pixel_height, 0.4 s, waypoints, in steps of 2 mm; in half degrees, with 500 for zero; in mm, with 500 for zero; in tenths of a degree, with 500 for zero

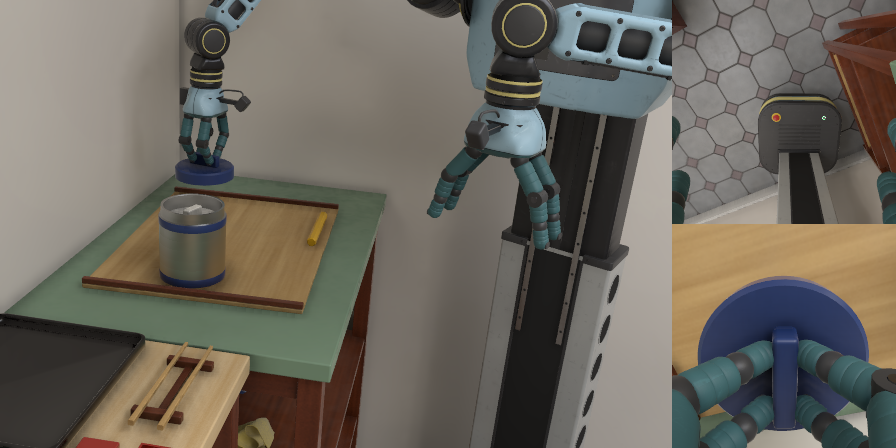R -222 430 1423, -1 100 0, -38 0 -93, 7, tips 19 -11 129, 19 12 130, -19 12 131, -19 -12 130. L 204 303 833, 0 100 0, -81 0 58, 112, tips 19 66 131, 19 -66 131, -19 -66 131, -19 66 131. Base. Camera 1435, 3 36 93, 100 -7 0

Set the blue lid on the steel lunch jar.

R197148530500441499493t500527483i500460469m500458467r500541467 L492217566500500500500
